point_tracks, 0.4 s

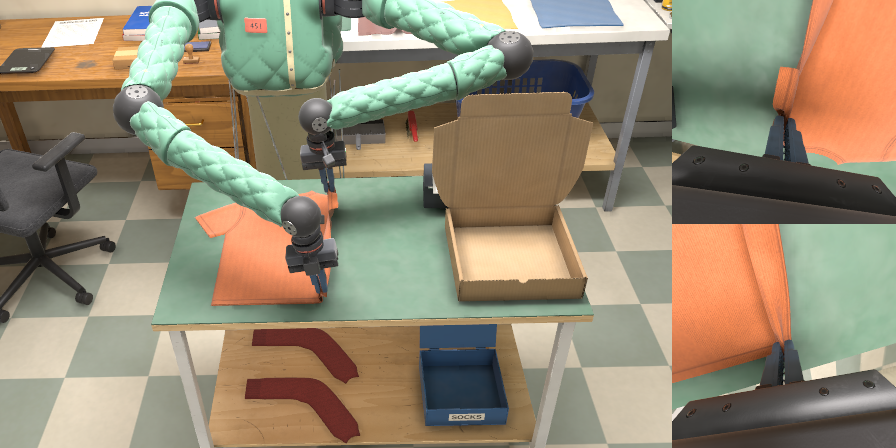R -34 144 1632, 20 77 61, 98 -15 -13, 4. L -18 -97 1831, 13 77 62, -99 10 9, 4. Base. Camera 1165, -4 -78 -62
0: (308.8, 246.7, 1.559)
1: (315.1, 286.3, 1.634)
2: (325.3, 284.8, 1.631)
10: (321.3, 146.5, 1.757)
11: (323.5, 185.9, 1.832)
12: (332.6, 184.9, 1.830)
base: (0.000, 0.000, 0.000)

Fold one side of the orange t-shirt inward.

0: (295.5, 247.1, 1.561)
1: (308.8, 286.0, 1.634)
2: (319.1, 283.4, 1.628)
10: (297.8, 146.8, 1.758)
11: (304.2, 186.1, 1.833)
12: (313.8, 184.5, 1.829)
